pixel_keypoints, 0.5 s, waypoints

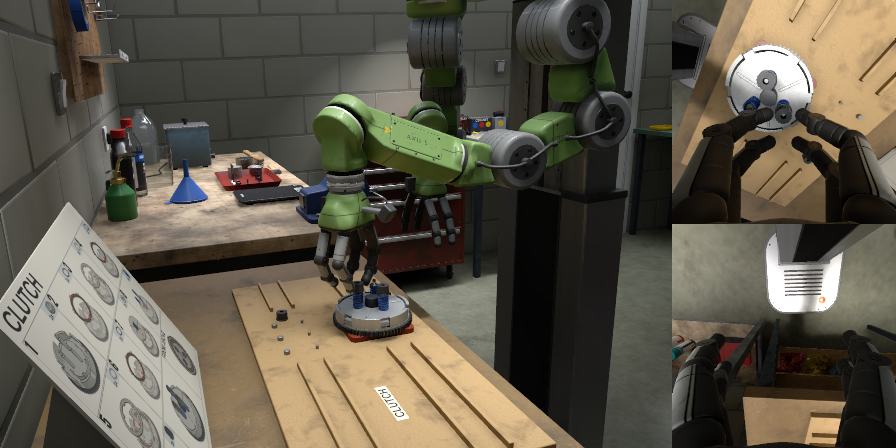R 211 20 1336, 4 96 26, 38 23 -90, 126, tips 18 -74 147, 18 74 147, -18 74 147, -18 -74 147. L 22 91 954, 4 96 26, -64 23 -73, 24, tips 18 20 146, 18 -20 147, -18 -17 146, -18 17 145. Base. Camera 430, -4 -96 -26

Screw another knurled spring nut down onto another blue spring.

R589435500 L509480480519594474504580486t500500500i500499500m500498501r500502501 B500500500
